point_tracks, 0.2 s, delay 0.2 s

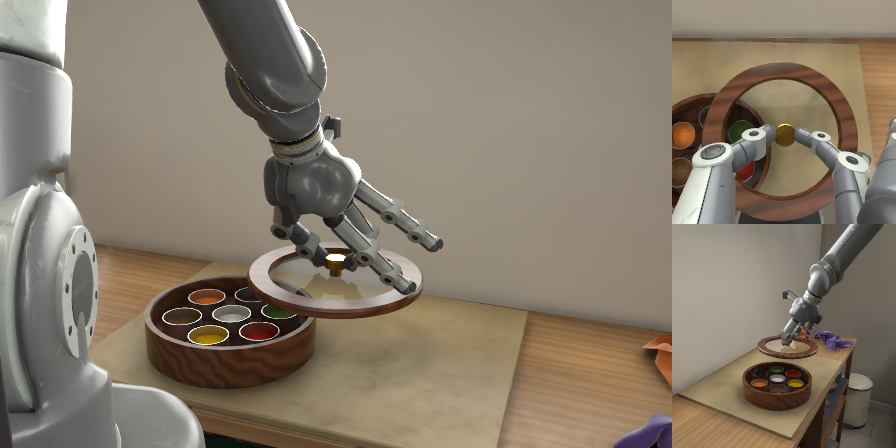R -3 40 928, 21 71 68, 91 11 -40, 22, tips 0 -22 175, 30 126 156, 0 23 177, -30 107 171. Base. Camera 498, 3 -95 -33
0: (310.7, 185.2, 0.847)
1: (318.0, 252.0, 0.936)
2: (347.3, 256.1, 0.920)
3: (0.000, -0.022, 0.175)
4: (0.030, 0.126, 0.156)
5: (0.000, 0.023, 0.177)
6: (-0.030, 0.107, 0.171)
base: (0.000, 0.000, 0.000)

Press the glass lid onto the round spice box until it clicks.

0: (247.4, 193.1, 0.855)
1: (259.5, 258.7, 0.943)
2: (278.9, 260.3, 0.936)
3: (0.000, -0.001, 0.166)
5: (0.000, -0.009, 0.163)
6: (-0.030, 0.114, 0.166)
